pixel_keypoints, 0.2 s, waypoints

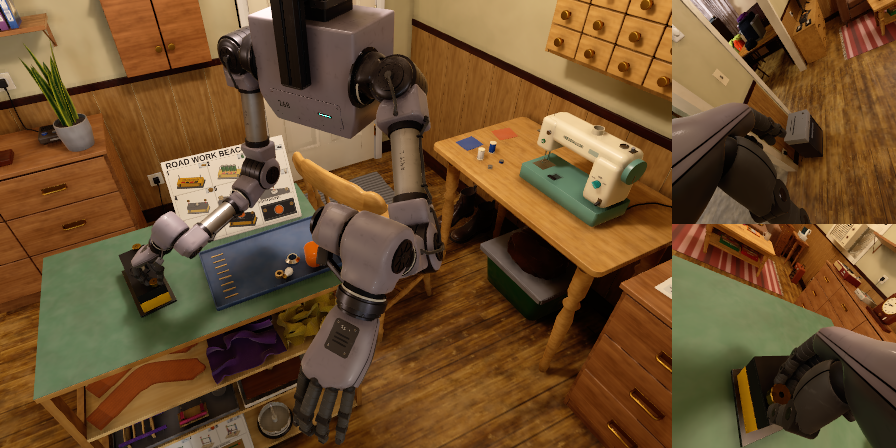R -534 167 1316, 6 77 64, -99 -4 14, 19, tips 15 30 124, 22 64 125, 5 62 125, -12 43 56, -28 40 51. L -8 229 626, 5 76 65, 57 -56 61, 96, tips 15 12 123, 26 -105 124, 5 -106 125, -16 -106 122, -40 -102 103. Base. Camera 1050, -5 -76 -65

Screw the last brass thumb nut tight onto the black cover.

R304540499320586497315581502t504527489i499487495m500488494r500500500l500500500 L487666500516697500468794500 B500500500
